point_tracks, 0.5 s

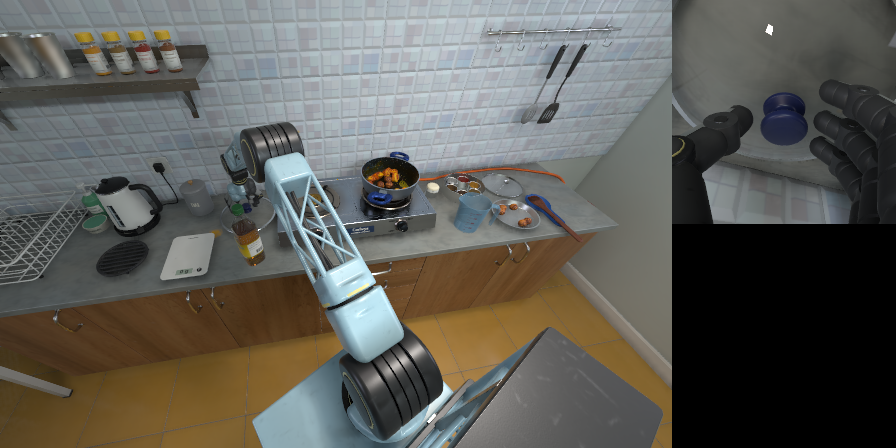R -413 -81 1202, -13 54 83, -84 38 -38, 56, tips 0 -41 176, 30 39 178, 0 38 178, -30 38 178. Base. Head -36 45. Camera 850, 0 -71 -71
0: (241.0, 188.4, 1.103)
1: (253.3, 202.5, 1.217)
2: (237.2, 208.4, 1.188)
3: (0.000, -0.041, 0.176)
4: (0.030, 0.039, 0.178)
5: (0.000, 0.038, 0.178)
6: (-0.030, 0.038, 0.178)
base: (0.000, 0.000, 0.000)
head: (-0.636, 0.784)

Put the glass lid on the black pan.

0: (241.1, 188.7, 1.103)
1: (252.2, 203.1, 1.216)
2: (238.4, 208.2, 1.191)
3: (0.000, -0.036, 0.176)
4: (0.030, 0.034, 0.178)
5: (0.000, 0.033, 0.178)
6: (-0.030, 0.033, 0.178)
